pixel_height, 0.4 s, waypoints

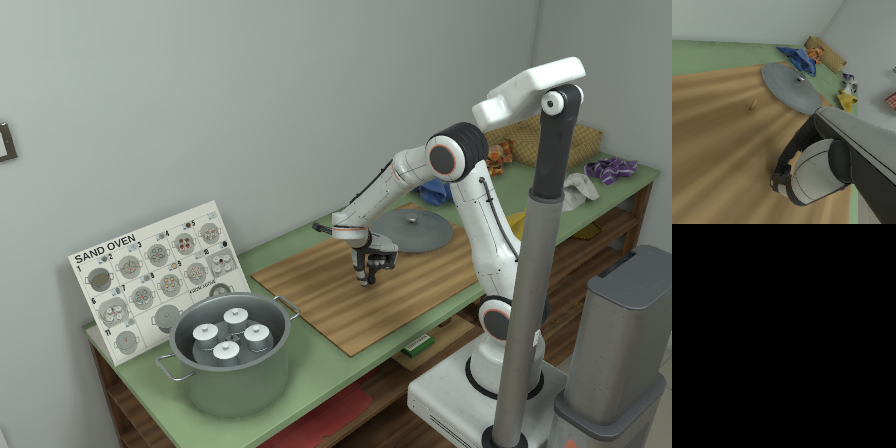R 68 1065 1473, -2 100 2, 57 -1 82, 4, tips 22 50 177, 22 87 178, 10 64 91, -14 60 81, -31 59 74. Base. Camera 1110, -1 51 86, 100 2 0

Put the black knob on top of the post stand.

R366277044481500473496t501511497i501490497m500500498r500501498l500500499 B500500500
